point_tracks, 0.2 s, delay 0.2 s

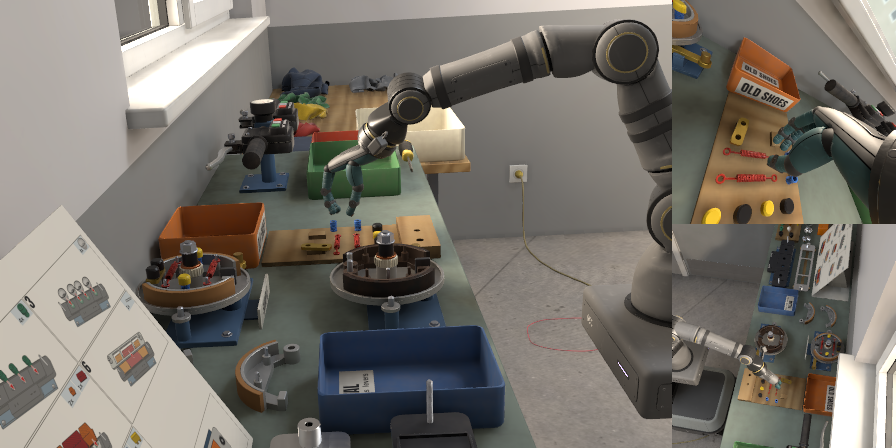R 11 -26 1237, -3 96 27, -85 -16 50, 16, tips 12 25 105, 20 53 105, 5 54 105. Base. Camera 463, -5 -94 -34
0: (343.4, 135.2, 1.205)
1: (350.6, 208.8, 1.228)
2: (332.1, 205.5, 1.246)
3: (0.012, 0.025, 0.105)
4: (0.020, 0.053, 0.105)
5: (0.005, 0.054, 0.105)
base: (0.000, 0.000, 0.000)

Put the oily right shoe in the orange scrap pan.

0: (353.1, 137.1, 1.126)
1: (360.0, 215.6, 1.150)
2: (345.1, 210.2, 1.177)
